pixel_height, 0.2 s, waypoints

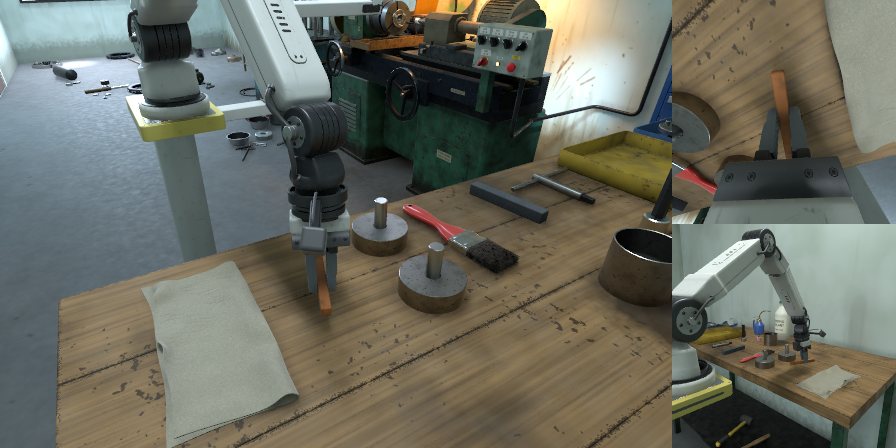R -21 335 416, 2 98 -18, -99 0 -12, 12. Camera 379, -1 52 86, 100 1 0

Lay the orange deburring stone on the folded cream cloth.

R287277062500501500497
